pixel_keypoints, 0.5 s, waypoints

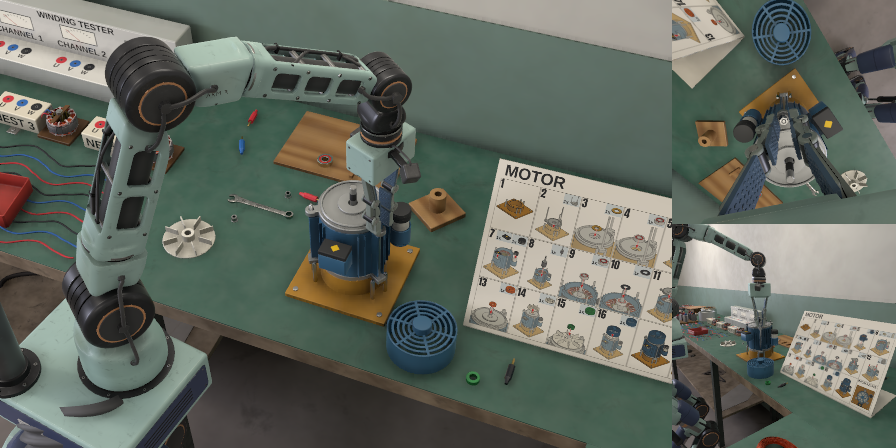R 71 -10 1594, 2 69 73, -70 53 -48, 16. Camera 1358, -2 -69 -73

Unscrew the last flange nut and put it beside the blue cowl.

R543410500549490494536489506
